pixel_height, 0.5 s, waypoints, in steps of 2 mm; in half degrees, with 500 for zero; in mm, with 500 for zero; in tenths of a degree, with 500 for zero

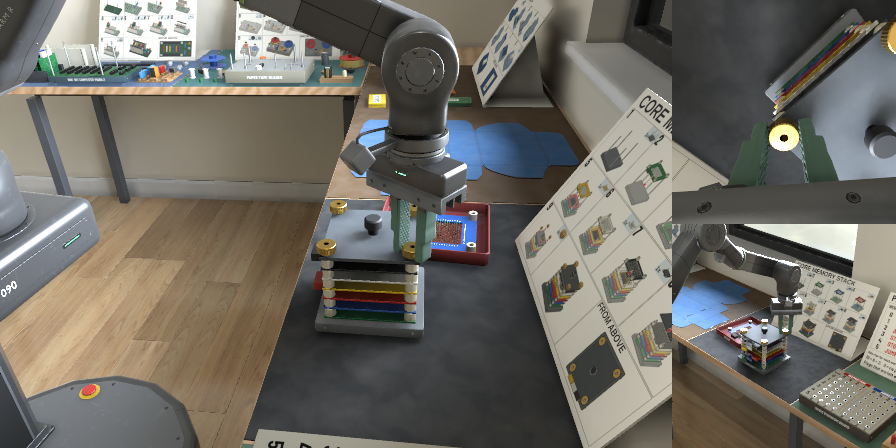R 79 361 560, 0 100 0, -69 0 73, 24. Base. Camera 1241, -2 50 86, 100 4 0

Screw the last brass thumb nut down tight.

R412245440500637500490 B500500500
